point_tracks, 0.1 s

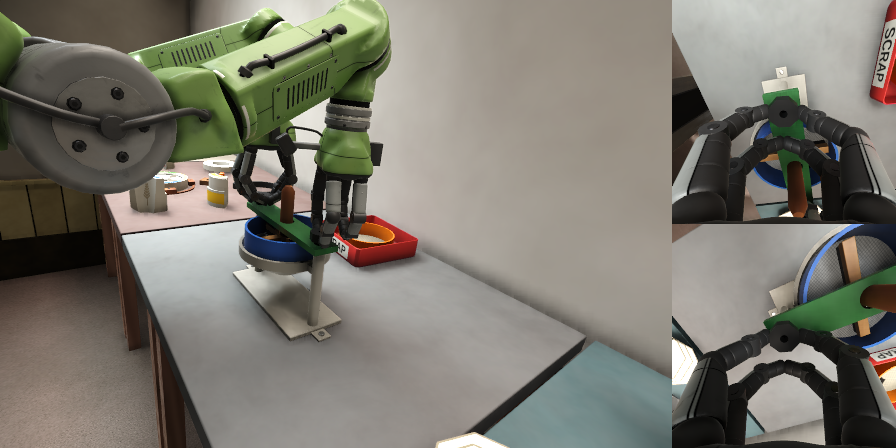R -3 13 522, -12 93 34, -25 -36 90, 24, tips 18 -19 146, 18 21 146, -18 5 140, -18 -5 141. L -128 -47 645, -11 94 34, 90 -5 43, 24, tips 18 19 146, 18 -21 146, -18 -5 141, -18 5 140. Base. Camera 355, 11 -93 -34
0: (342.9, 149.5, 0.481)
1: (336.6, 238.2, 0.502)
2: (329.1, 226.7, 0.541)
3: (0.018, -0.019, 0.146)
4: (0.018, 0.021, 0.146)
5: (-0.018, 0.005, 0.140)
6: (-0.018, -0.005, 0.141)
10: (266.8, 128.5, 0.605)
11: (275.9, 196.5, 0.655)
12: (251.9, 197.0, 0.636)
13: (0.018, 0.019, 0.146)
14: (0.018, -0.021, 0.146)
15: (-0.018, -0.005, 0.141)
16: (-0.018, 0.005, 0.140)
base: (0.000, 0.000, 0.000)

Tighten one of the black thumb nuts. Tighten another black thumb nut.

0: (342.7, 149.2, 0.481)
1: (335.1, 235.9, 0.508)
2: (330.1, 228.3, 0.534)
3: (0.018, 0.013, 0.128)
4: (0.018, -0.024, 0.119)
5: (-0.018, -0.022, 0.123)
6: (-0.018, 0.022, 0.122)
10: (263.7, 128.0, 0.602)
11: (269.6, 196.8, 0.647)
12: (253.2, 196.2, 0.640)
13: (0.018, -0.014, 0.129)
14: (0.019, 0.024, 0.119)
15: (-0.018, 0.022, 0.123)
16: (-0.018, -0.022, 0.123)
